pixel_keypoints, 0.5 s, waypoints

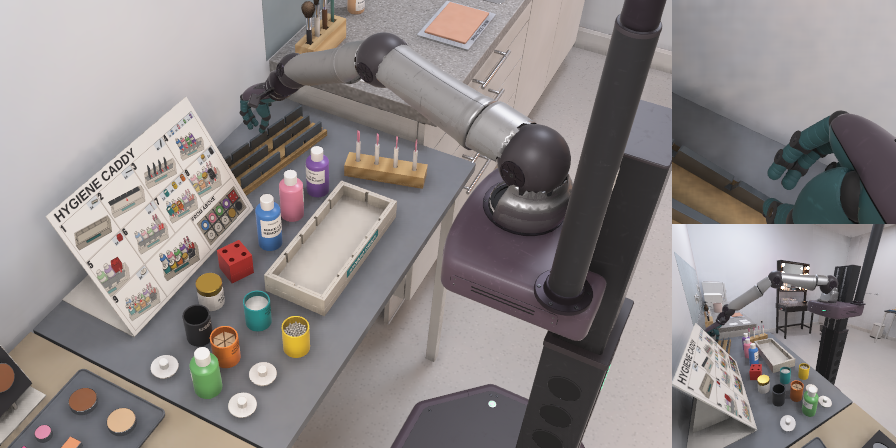R -189 -236 2043, -2 69 72, -76 -48 44, 15, tips 15 32 124, 23 62 126, 6 61 125, -10 40 66, -21 39 60. Base. Camera 1357, 0 -71 -71

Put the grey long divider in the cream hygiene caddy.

R419310513428374512416362513t500500500i500500500m500500500r500500500l500500500 B500500500
